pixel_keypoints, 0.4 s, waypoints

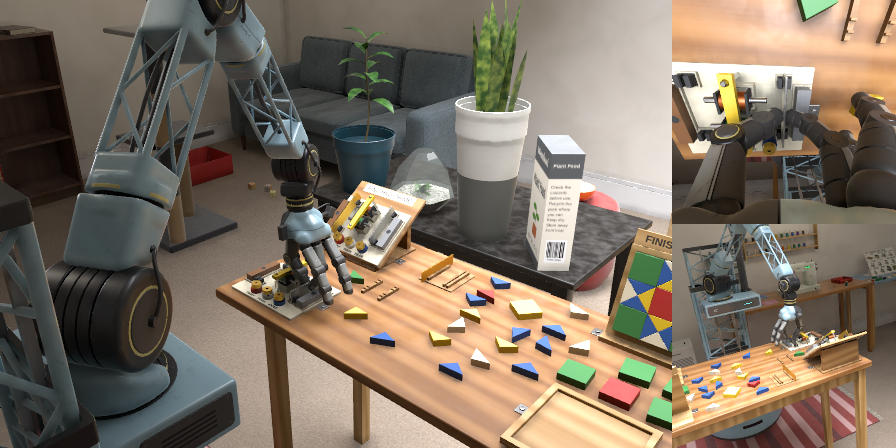R -63 128 1436, 8 93 36, 70 20 -68, 0, tips 0 -13 175, 30 96 176, 0 11 178, -30 95 176. Base. Camera 754, -2 -91 -41

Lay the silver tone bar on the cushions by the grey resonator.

R466510500468580502476585498t500495500i500500500m500504500r500500500 B500500500
